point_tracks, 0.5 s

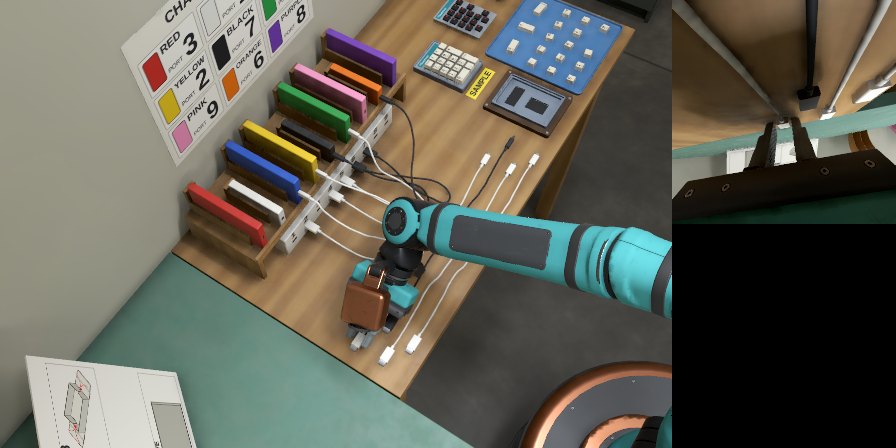R 43 195 1245, -39 87 30, 82 47 -32, 22. Camera 1199, -6 -48 -87
0: (387.5, 276.0, 1.210)
1: (349.5, 328.0, 1.252)
2: (369.4, 340.5, 1.239)

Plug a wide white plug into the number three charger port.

0: (387.9, 276.2, 1.210)
1: (355.0, 331.4, 1.249)
2: (364.5, 337.4, 1.242)
